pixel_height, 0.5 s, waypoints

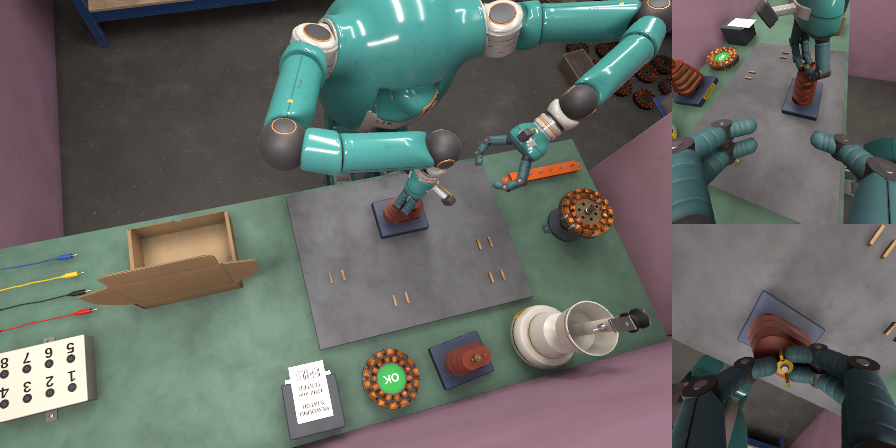R 252 935 401, -3 100 -4, -66 -5 -75, 7, tips 0 -14 129, 12 9 129, -12 11 130. L 422 872 448, -63 65 -42, -48 10 87, 53, tips 0 36 134, 12 -35 135, -12 -35 135. Base. Camera 1062, 8 94 34, 100 -8 0

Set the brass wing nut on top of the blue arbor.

R408201127501620500496t500502500i500500500m500497499 L485174190500500500501t500500500i500500500m500500500 B500500500
